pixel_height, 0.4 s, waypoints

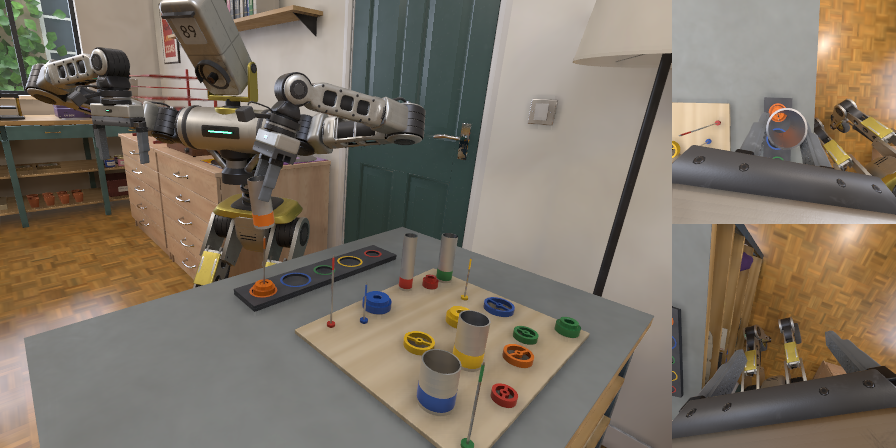R -507 163 923, 0 100 0, -95 0 30, 110. L -144 192 740, -29 94 -17, -50 0 87, 41. Base. Camera 427, 1 32 95, 100 -4 0

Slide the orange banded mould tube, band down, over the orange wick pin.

R123155264 L261191235499500502490 B500500500
